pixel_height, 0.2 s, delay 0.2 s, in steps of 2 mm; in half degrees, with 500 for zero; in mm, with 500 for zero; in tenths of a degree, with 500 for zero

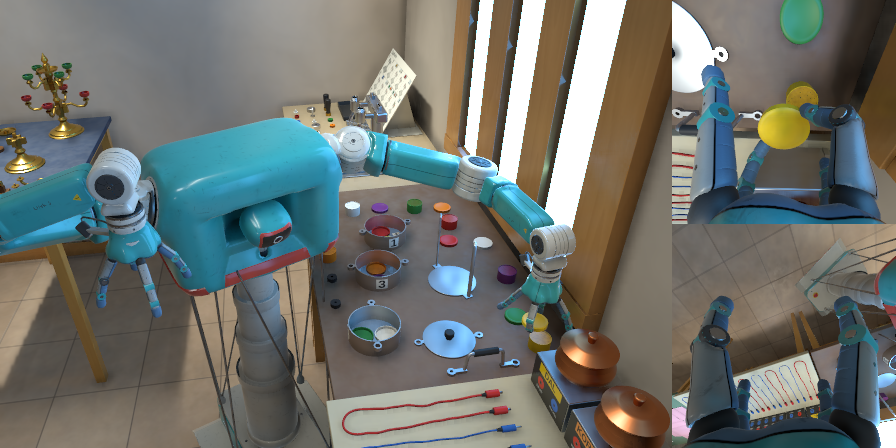R -344 599 751, 0 100 0, 86 0 51, 126, tips 0 -73 123, 72 0 123, 0 72 123, -72 0 123. L 429 881 957, 0 100 0, 56 0 83, 50, tips 0 31 123, 81 0 120, 0 -33 123, -76 0 122. Base. Camera 1761, -1 54 84, 100 3 0

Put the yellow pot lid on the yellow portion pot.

R144285581 L540329423499488500485t500486496i503500498m500521493r500500501 B500500500
